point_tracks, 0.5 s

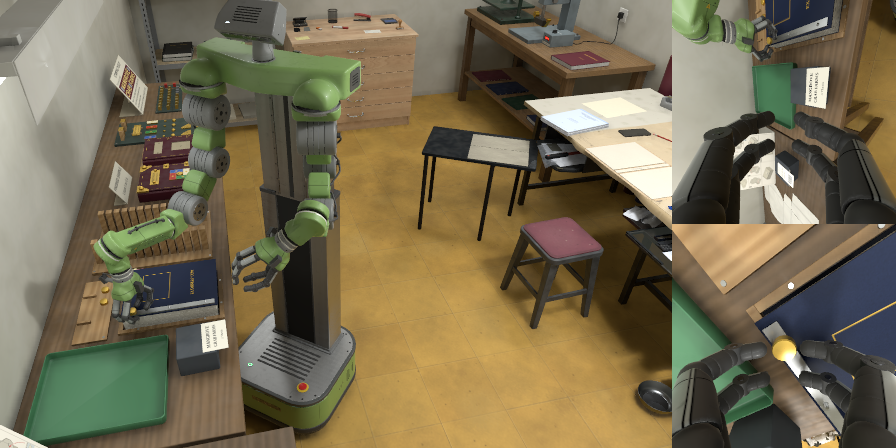R -598 272 1621, 6 82 57, 32 -56 77, 32, tips 18 -24 131, 18 24 131, -18 23 130, -18 -23 131. L -243 144 1397, -73 63 29, 66 53 53, 20, tips 18 18 147, 18 -18 146, -18 -18 146, -18 18 147. Base. Camera 1208, -1 -81 -58
0: (125.1, 283.2, 1.553)
1: (131.2, 319.3, 1.601)
2: (141.6, 307.5, 1.641)
3: (0.018, -0.024, 0.131)
4: (0.018, 0.024, 0.131)
5: (-0.018, 0.023, 0.130)
6: (-0.018, -0.023, 0.131)
10: (273.6, 250.1, 1.362)
11: (247.3, 282.0, 1.407)
12: (235.6, 274.7, 1.386)
13: (0.018, 0.018, 0.147)
14: (0.018, -0.018, 0.146)
15: (-0.018, -0.018, 0.146)
16: (-0.018, 0.018, 0.147)
base: (0.000, 0.000, 0.000)

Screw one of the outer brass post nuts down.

0: (125.5, 283.1, 1.554)
1: (133.4, 317.2, 1.609)
2: (140.2, 309.4, 1.635)
3: (0.019, -0.014, 0.127)
4: (0.018, 0.010, 0.126)
5: (-0.018, 0.010, 0.126)
6: (-0.018, -0.010, 0.126)
10: (273.6, 250.1, 1.362)
11: (247.2, 282.0, 1.407)
12: (235.7, 274.7, 1.386)
14: (0.018, -0.018, 0.147)
15: (-0.018, -0.018, 0.147)
